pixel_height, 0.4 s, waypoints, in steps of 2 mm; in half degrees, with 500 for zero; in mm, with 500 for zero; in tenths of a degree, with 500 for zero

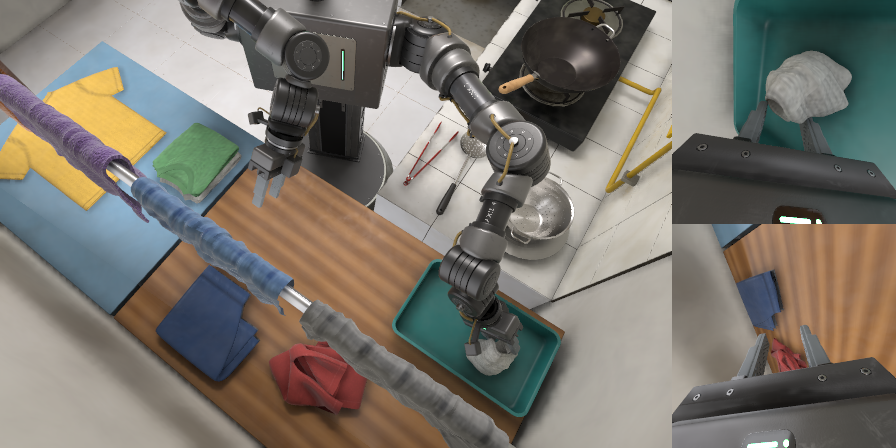R -150 745 368, -34 82 -47, 48 58 66, 45. L 363 931 93, 51 77 -39, -61 64 47, 45. Base. Camera 1751, -1 93 38, 100 1 0

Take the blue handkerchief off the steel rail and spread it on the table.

R266195503 L506334411 B500500500
